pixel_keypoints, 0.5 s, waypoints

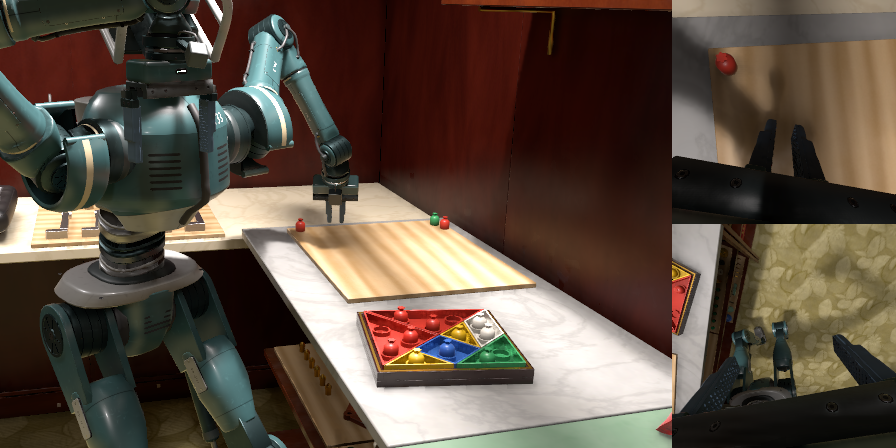R -226 -104 1099, -3 96 27, -66 18 -73, 110. L -1 -18 2021, 0 74 67, 100 3 -2, 19. Base. Camera 600, 3 -96 -27

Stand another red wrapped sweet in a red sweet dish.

R334254500373378500297394500 L483421539475476537464480524 B500500500
